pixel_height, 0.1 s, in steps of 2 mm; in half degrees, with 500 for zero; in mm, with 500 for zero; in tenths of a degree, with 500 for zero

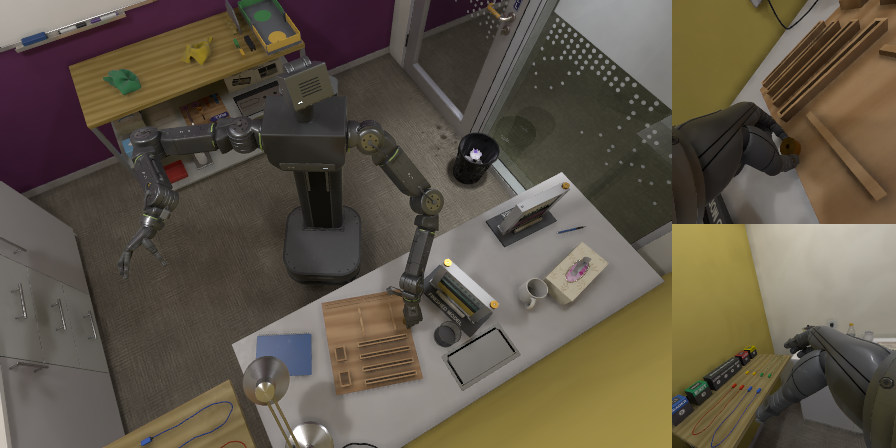R -541 995 346, 25 53 -81, -86 -27 -44, 81, tips 13 -10 103, 18 89 104, 3 90 105, -11 90 102, -24 88 86. L 243 1516 313, -1 100 0, -14 0 99, 12, tips 12 -23 104, 13 -57 105, 5 -37 56, -8 -35 50, -18 -34 46. Base. Camera 2291, -2 90 43, 100 2 0

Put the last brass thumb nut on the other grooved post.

R144269648 L407318398500500500488t501495499i500506499m500500501r500500500l500500500 B500500500
